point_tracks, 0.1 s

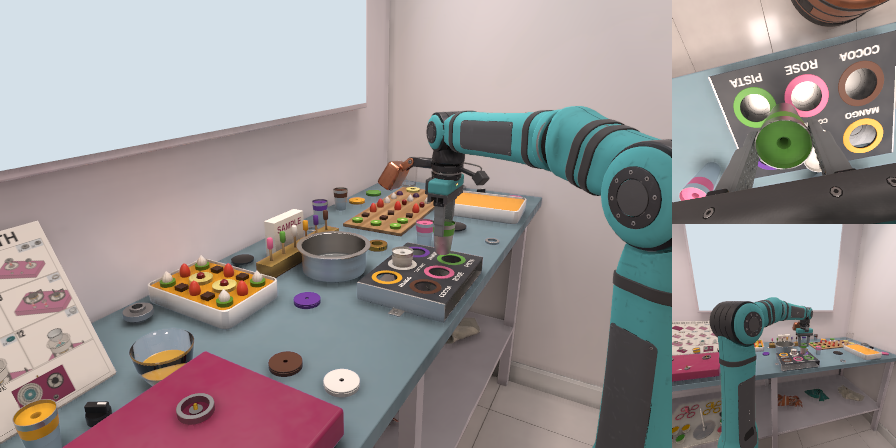R 253 8 1106, 1 94 33, -53 29 -80, 51. Base. Camera 524, -2 -94 -33
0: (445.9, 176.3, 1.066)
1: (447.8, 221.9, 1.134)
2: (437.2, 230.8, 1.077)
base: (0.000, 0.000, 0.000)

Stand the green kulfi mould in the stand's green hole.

0: (454.4, 178.1, 1.100)
1: (455.4, 222.8, 1.164)
2: (447.0, 230.3, 1.115)
